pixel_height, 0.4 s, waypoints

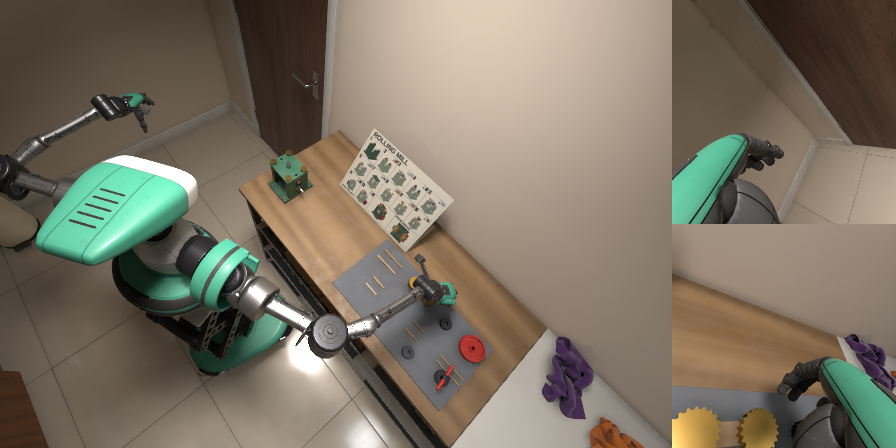R 436 1087 295, 0 100 0, 99 0 17, 64, tips 15 8 125, 24 86 126, 6 86 125, -10 40 66, -22 39 59. L -649 929 921, -1 98 21, -1 21 -98, 96, tips 15 12 123, 21 -106 124, 4 -106 125, -13 -107 122, -28 -104 102. Base. Camera 1187, 7 88 46, 100 -7 0

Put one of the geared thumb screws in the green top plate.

R433295092500500500501t500500500i500501500m500500500r500500500l500500500 L147115258 B500500500
